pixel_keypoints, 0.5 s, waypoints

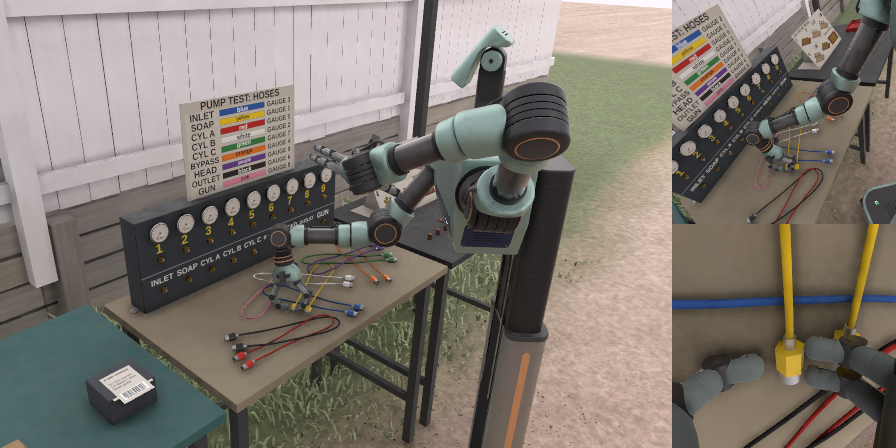R -134 264 1760, 16 97 19, 96 -10 -27, 27, tips 0 -23 129, 12 22 131, -12 22 131. L 46 -115 1285, -3 -8 100, 90 44 6, 126, tips 0 102 126, 12 -103 129, -12 -103 129. Base. Camera 981, 3 -91 -42

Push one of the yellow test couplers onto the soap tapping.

R451571500443625502460627503t500500500i500500500m500500500 L523423500548445500491402500t500500500i500500500m500500500 B500500500
